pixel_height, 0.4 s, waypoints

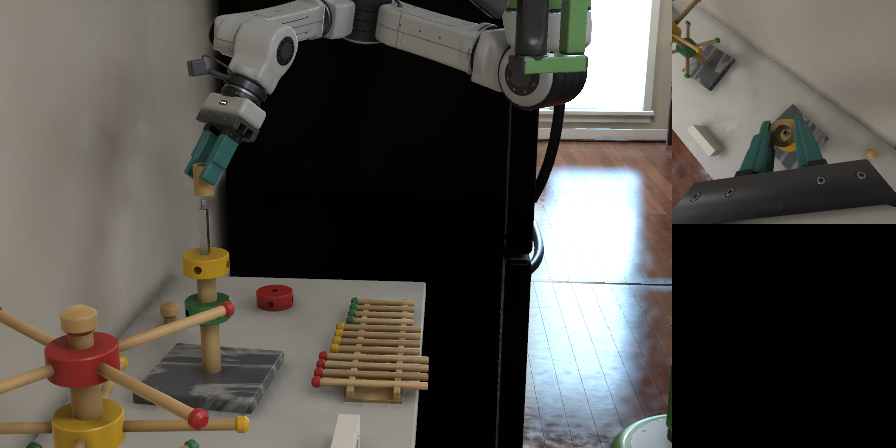R -205 327 1413, -44 80 -41, -69 0 73, 28. Base. Camera 671, 0 28 96, 100 1 0

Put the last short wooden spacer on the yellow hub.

R199172344500500500472 B500500500
